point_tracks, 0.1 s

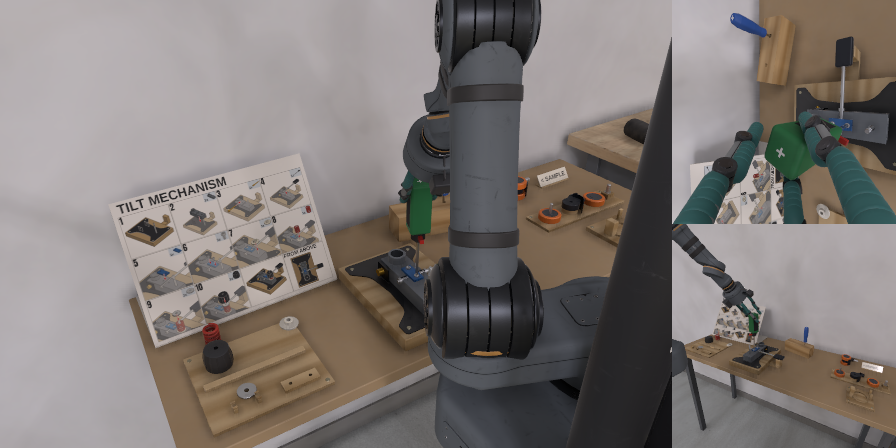R 157 -69 1053, -3 32 95, 92 39 -10, 50. Base. Camera 772, -5 -85 -52
0: (429.0, 160.4, 0.939)
1: (400.0, 180.1, 1.056)
2: (433.7, 194.0, 1.049)
base: (0.000, 0.000, 0.000)

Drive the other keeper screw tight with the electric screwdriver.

0: (428.3, 163.9, 0.944)
1: (402.2, 184.9, 1.060)
2: (431.3, 196.5, 1.054)
